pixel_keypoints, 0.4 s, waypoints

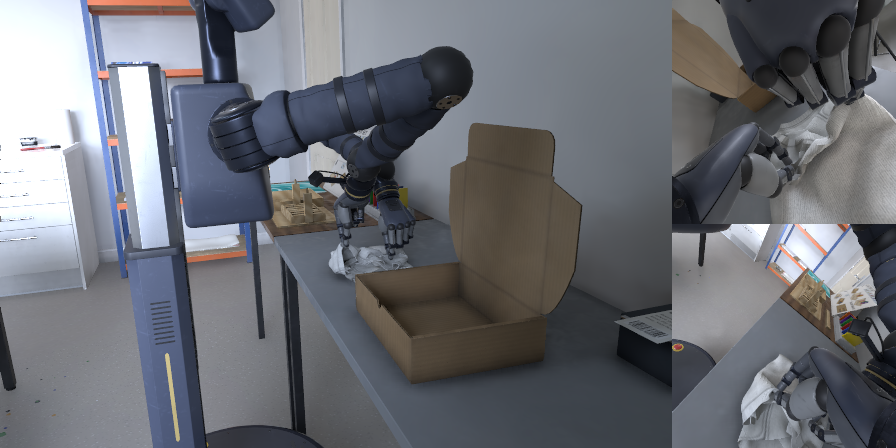R 22 40 1234, 3 97 25, -27 -24 93, 0, tips 15 40 123, 17 54 124, 7 45 63, -10 43 56, -22 42 51. L 137 74 1288, 4 97 25, -27 -23 93, 0, tips 17 -41 122, 20 -54 123, 6 -45 63, -10 -43 56, -22 -42 51. Base. Camera 433, -4 -97 -25

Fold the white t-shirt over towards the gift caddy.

R506443505509519504506516504t504531484i506471484m500500500r500500501l500500500 L552466502552535503555538503t501481492i501519491m500500500r500500500l501501501 B500500500
